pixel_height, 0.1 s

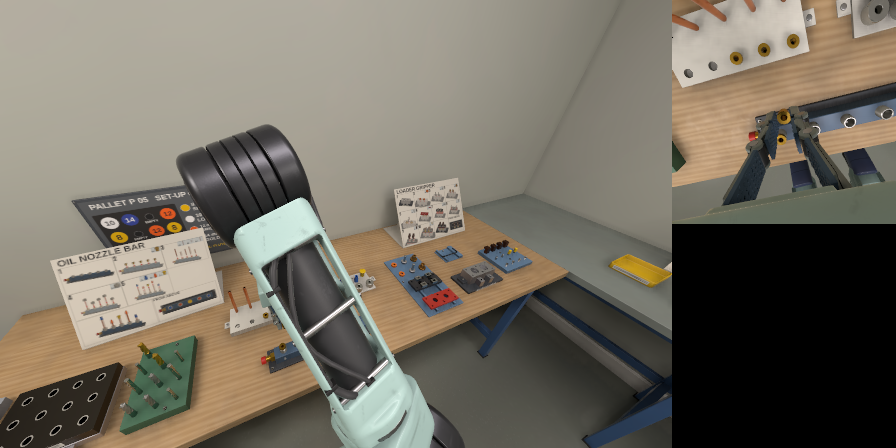R -162 635 413, -1 100 1, 93 1 38, 19. Base. Camera 740, 0 55 83, 100 0 0

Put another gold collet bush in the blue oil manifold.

R296327104499500499481 B500500500
